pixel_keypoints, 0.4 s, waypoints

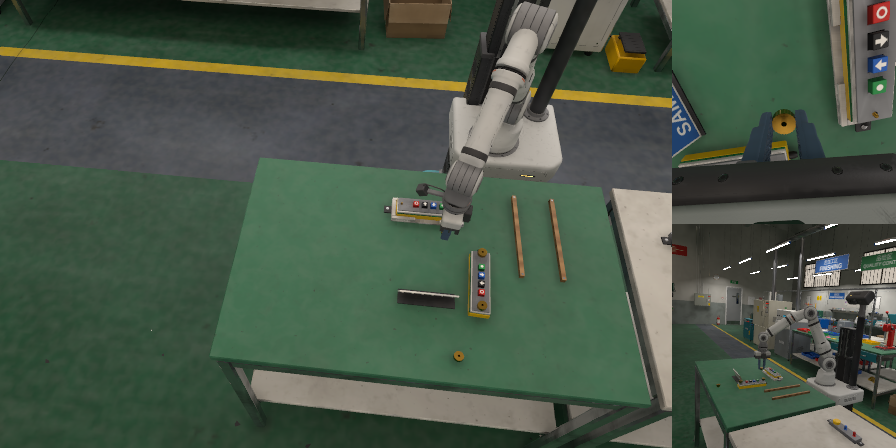R 293 19 1330, 0 55 84, 25 -81 53, 23. Base. Camera 1206, 0 -55 -83

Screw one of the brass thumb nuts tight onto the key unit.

R630426528620472531620462522 B500500500
